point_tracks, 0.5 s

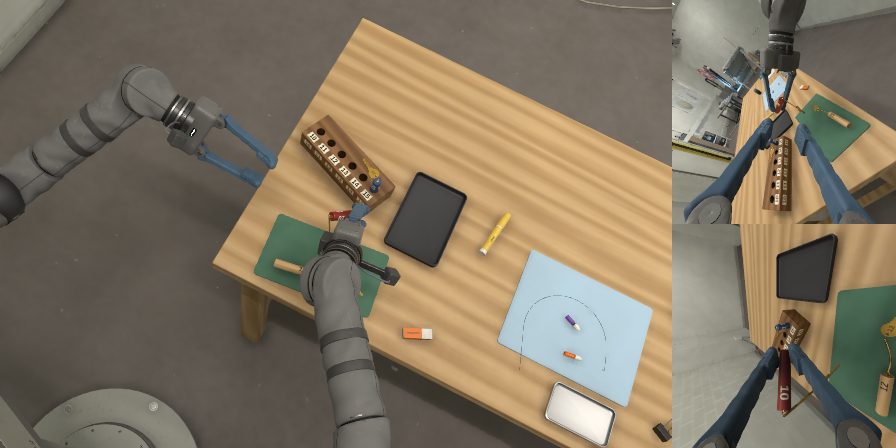R 44 -14 1239, 21 -43 88, -19 86 47, 16. L -137 -101 1179, 80 53 26, -58 62 53, 36. Camera 1286, 14 -38 -91
0: (345.6, 244.6, 1.134)
1: (359.6, 207.8, 1.231)
2: (355.8, 224.0, 1.248)
10: (205.4, 131.3, 1.147)
11: (253.3, 178.1, 1.194)
12: (269.0, 158.3, 1.164)

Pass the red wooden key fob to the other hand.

0: (340.1, 245.3, 1.131)
1: (345.4, 195.7, 1.209)
2: (341.4, 202.7, 1.222)
10: (256.6, 146.8, 1.155)
11: (303.9, 186.4, 1.215)
12: (319.3, 172.0, 1.176)
